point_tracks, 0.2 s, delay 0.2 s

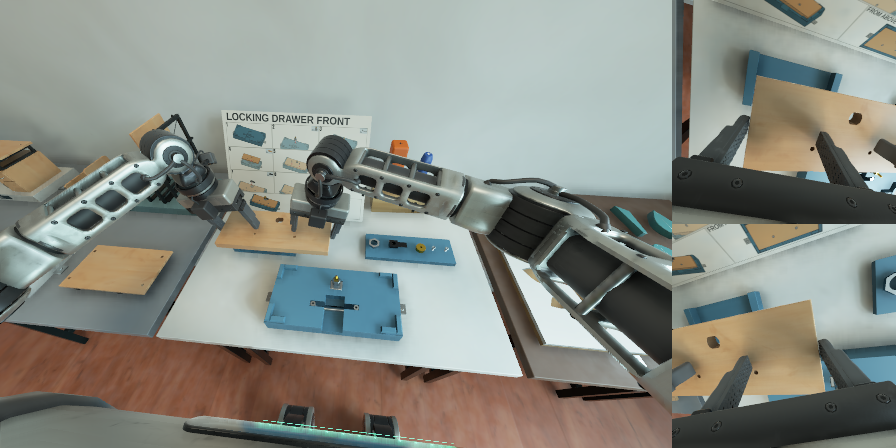R -51 13 525, -20 54 81, 97 19 11, 82. L -235 1 536, 21 58 79, 97 -5 -22, 82. Base. Camera 532, 0 -65 -76
0: (321.0, 195.6, 0.427)
1: (291.6, 224.4, 0.519)
2: (334.4, 232.7, 0.530)
10: (202.8, 188.1, 0.441)
11: (255.8, 222.1, 0.525)
12: (218.6, 224.4, 0.547)
base: (0.000, 0.000, 0.000)

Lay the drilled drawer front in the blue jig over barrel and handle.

0: (353.8, 219.2, 0.387)
1: (314.6, 245.7, 0.477)
2: (359.3, 254.4, 0.490)
10: (226.9, 210.2, 0.402)
11: (280.8, 242.9, 0.483)
12: (241.0, 244.9, 0.508)
